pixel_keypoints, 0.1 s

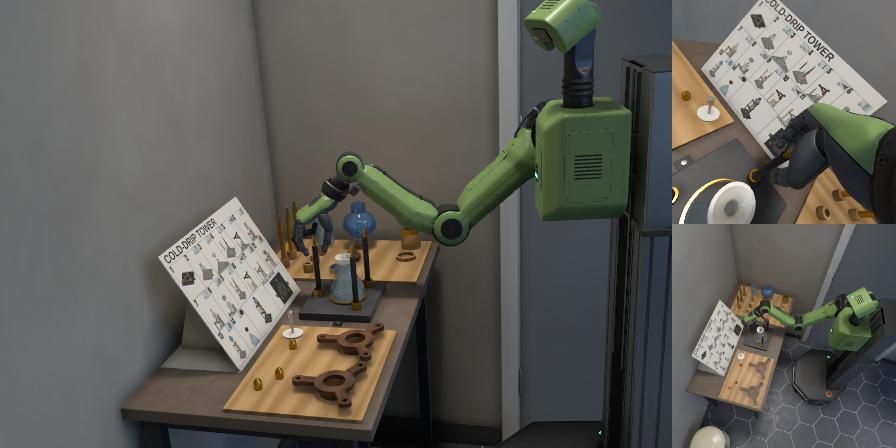R -53 61 1809, 8 94 32, -99 12 -9, 30, tips 15 24 124, 24 69 126, 6 69 126, -10 40 66. Base. Camera 780, -8 -94 -32

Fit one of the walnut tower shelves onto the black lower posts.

R473465500489531500466536499t500500500i500500500m500500500r500500500 B500500500
